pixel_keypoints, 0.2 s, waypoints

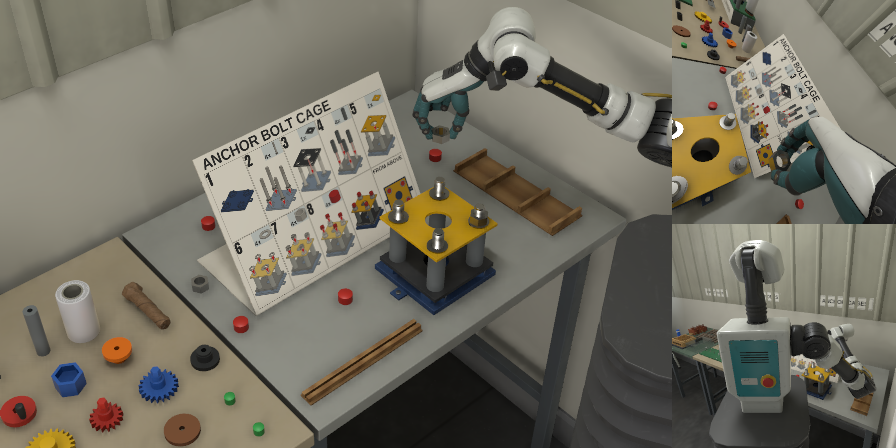R 187 -165 1692, 2 75 66, -99 -9 13, 24, tips 14 27 125, 20 66 126, 4 65 126, -10 40 66, -22 39 60. Base. Camera 1237, -2 -75 -66

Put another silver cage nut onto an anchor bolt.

R607330503611414503595412502t503520495i499488497m500495499r500500499l500500499 B500500500
